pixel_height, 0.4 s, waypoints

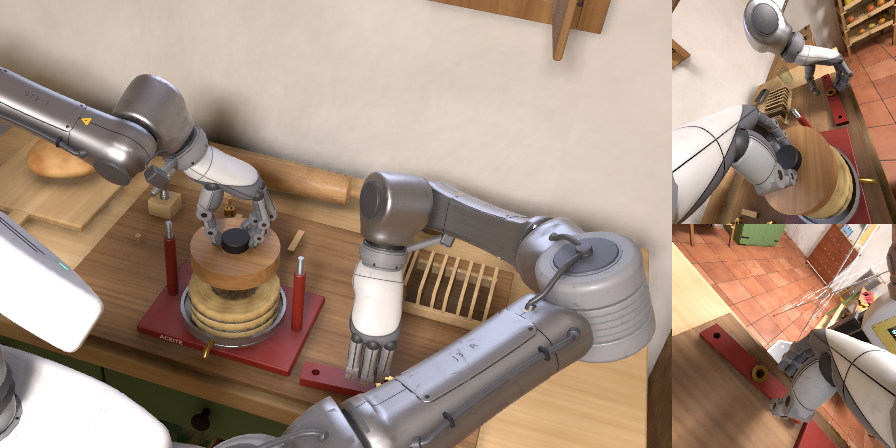R 115 845 773, -6 98 19, -9 19 -98, 45, tips 14 20 134, 25 81 135, 7 81 135, -11 82 131. L -92 751 904, 0 100 0, -98 0 -18, 33, tips 15 -27 134, 25 -77 135, 7 -76 135, -11 -70 131. Base. Camera 929, 5 62 78, 100 -7 0

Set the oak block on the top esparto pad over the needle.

R390362080478513494500t500500500i500500500m500500500r500500500 L233243164499500500485t501472491i498519495m500510497r500500500 B500500500
